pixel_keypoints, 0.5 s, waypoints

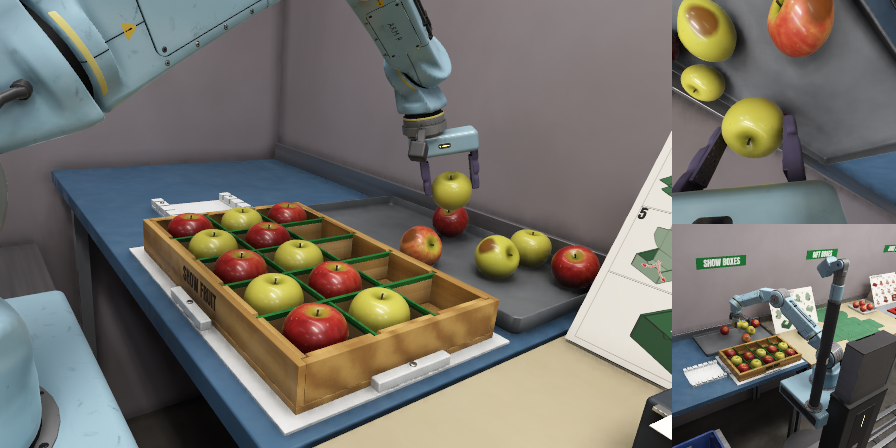R 156 -61 832, 18 92 36, -98 14 12, 63. Base. Camera 299, 8 -95 -30

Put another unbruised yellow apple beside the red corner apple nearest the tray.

R478334466497457432448450433 B500500500
